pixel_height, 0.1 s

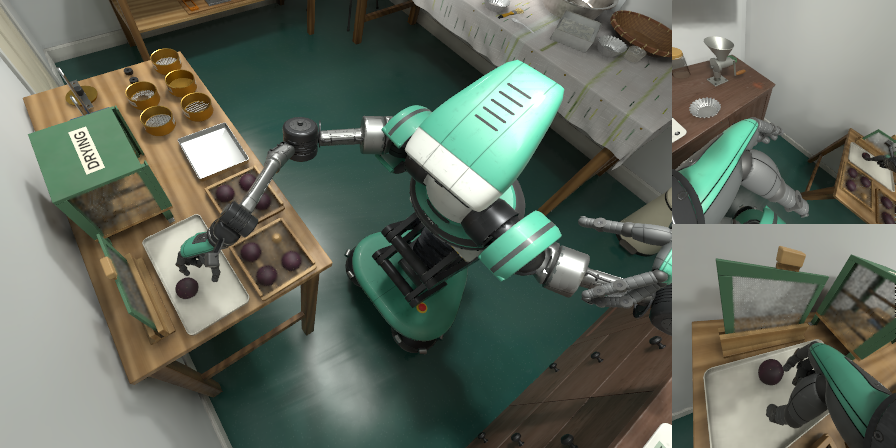R -269 826 324, -5 95 -31, -98 1 18, 36, tips 15 11 125, 15 82 125, 7 43 74, -10 40 66, -22 39 59. L 429 459 226, -73 63 26, 13 -24 96, 96, tips 15 12 123, 21 -106 124, 4 -106 125, -13 -107 122, -28 -104 102. Base. Camera 891, 7 86 50, 100 -8 0

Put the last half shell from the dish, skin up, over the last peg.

R181279063500501501500t500499500i500499500m500501499r500500499l500499499 L589257432 B500500500
